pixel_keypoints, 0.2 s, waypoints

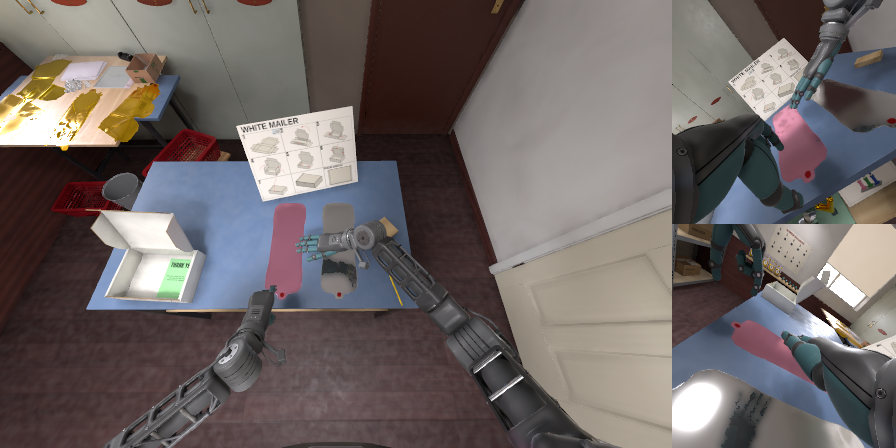R -33 108 794, -13 43 89, -98 -18 -6, 30, tips 56 104 75, 27 144 97, 4 153 102, -18 145 98. L -189 240 678, -1 26 97, 1 97 -26, 45, tips 15 -5 125, 15 -88 126, 6 -44 74, -10 -40 66. Base. Head 0 64. Camera 1594, 0 -44 -90

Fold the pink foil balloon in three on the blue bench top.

R489523554492542547479538545t500500500i500500500m500500500r500500500 L424643496436639510437611494t500500500i500500500m500500500r500500499 B500500500 E499500
